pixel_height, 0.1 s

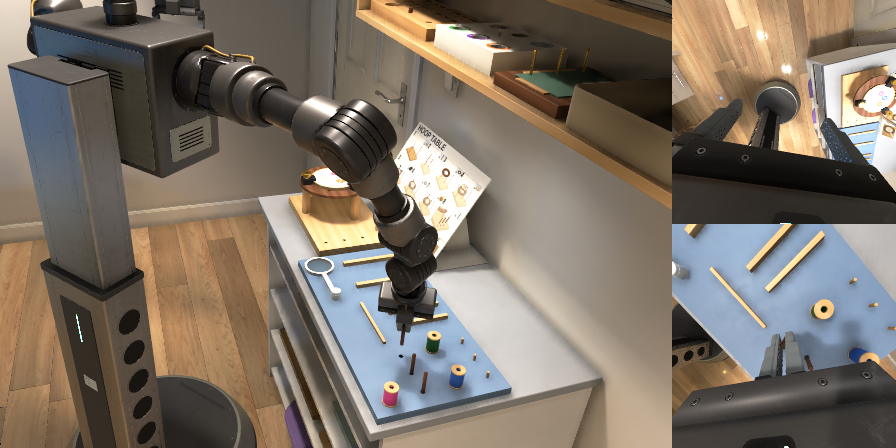R 184 830 1019, 7 94 34, 98 0 -20, 6. L -411 431 1725, 0 100 0, 99 0 -13, 110. Base. Camera 930, 2 50 87, 100 -5 0

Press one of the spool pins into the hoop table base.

R401304127500500500494 L179040499500500500500 B500500500
